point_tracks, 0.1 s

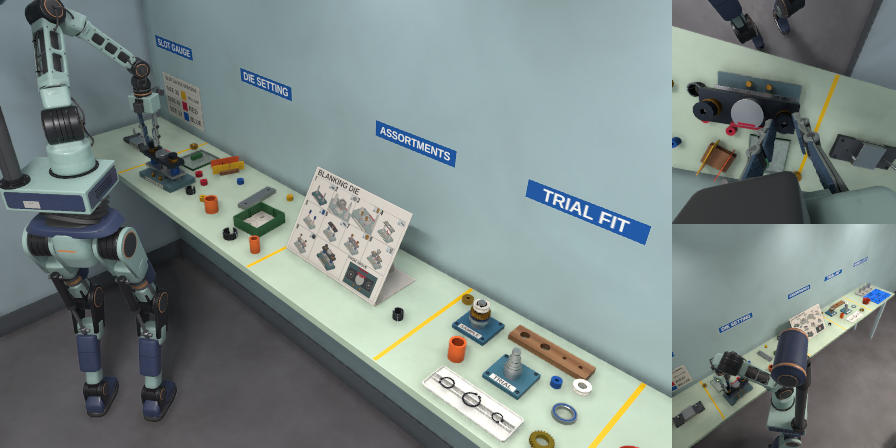R -706 -321 2272, 0 84 54, -96 -16 25, 31. Base. Camera 1089, 0 -85 -53
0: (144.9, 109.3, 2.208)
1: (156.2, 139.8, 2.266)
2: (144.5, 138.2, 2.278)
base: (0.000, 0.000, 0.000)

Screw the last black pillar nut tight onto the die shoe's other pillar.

0: (144.9, 109.8, 2.209)
1: (152.4, 139.9, 2.271)
2: (147.8, 139.2, 2.275)
